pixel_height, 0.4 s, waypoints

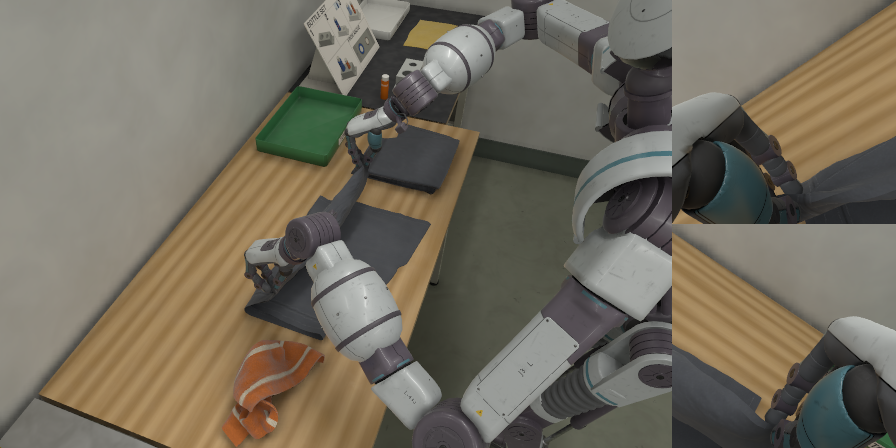R 69 947 1213, -1 100 0, -93 -1 36, 0, tips 20 51 152, 32 64 155, 4 63 153. L -149 1010 842, -1 100 1, 93 1 -36, 0, tips 23 -49 152, 33 -68 155, 7 -64 153. Base. Camera 1136, 0 70 71, 100 0 0

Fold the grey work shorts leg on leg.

R376173148499501500500t505530486i496478489m502490495 L282290105500501500500t503468486i496524489m500508495 B500500500
